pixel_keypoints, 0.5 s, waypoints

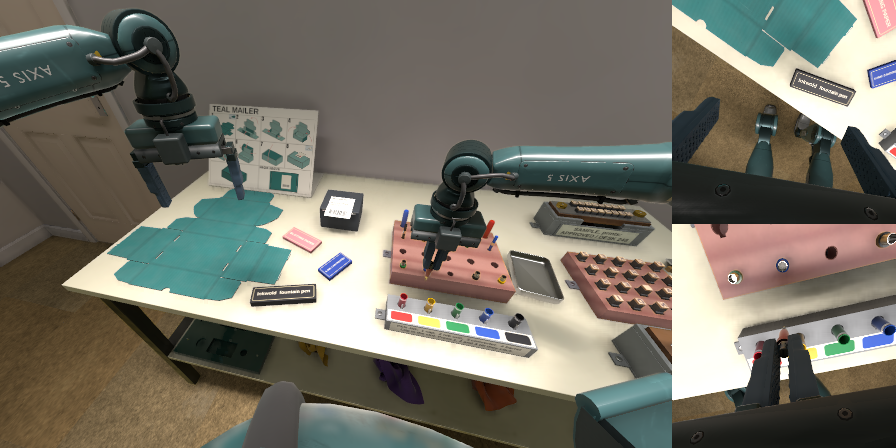R 191 76 496, 1 77 64, 98 13 -16, 9. L -226 -49 423, 0 77 64, 98 -12 14, 110. Base. Camera 513, 0 -77 -64

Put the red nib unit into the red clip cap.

R586503454568574459578576462 L338347500 B500500500
